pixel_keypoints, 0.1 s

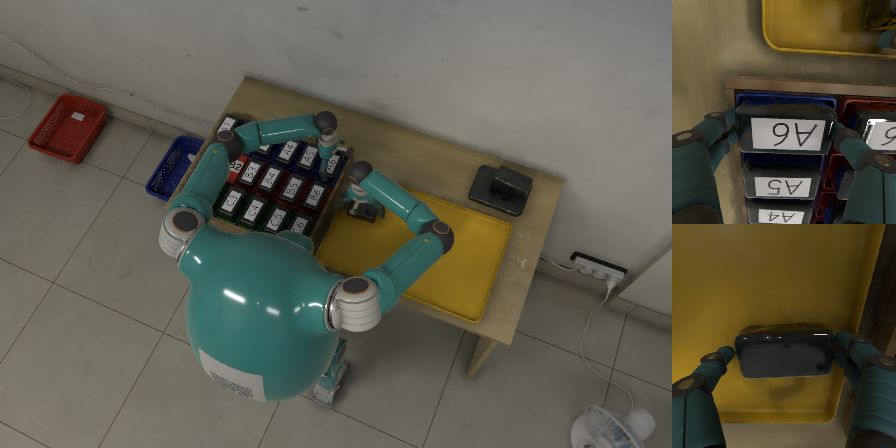R 88 -47 1917, 7 42 90, -93 -29 20, 111, tips 0 -65 146, 12 63 147, -12 64 146. L -14 -200 1972, 7 43 90, -40 84 -36, 94, tips 0 57 145, 12 -53 147, -12 -54 147. Base. Camera 1753, -6 -42 -90

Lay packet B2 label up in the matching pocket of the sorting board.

R525451500542484502510470499t500512500i500488500m500486500 L492380500489428501501391499t500502500i500499500m500499500 B500500500
